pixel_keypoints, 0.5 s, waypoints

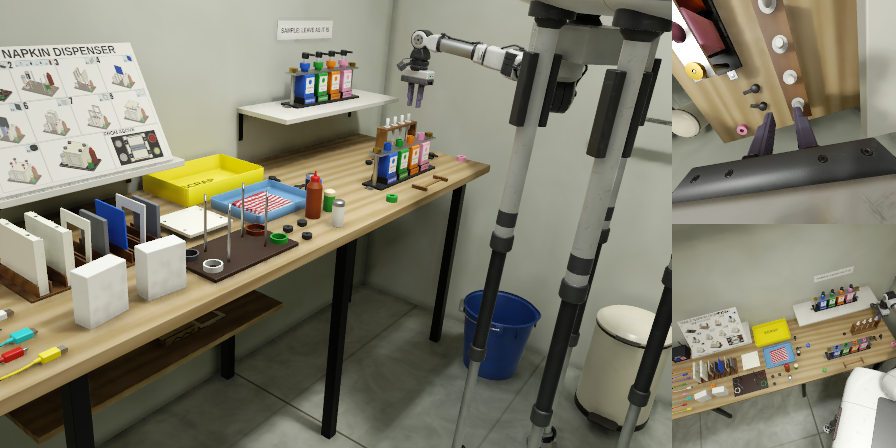R 284 -439 2172, -9 93 37, -75 -30 59, 26. Base. Camera 581, 8 -92 -38

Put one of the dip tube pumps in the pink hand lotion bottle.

R578271511579322512568318511 B500500500
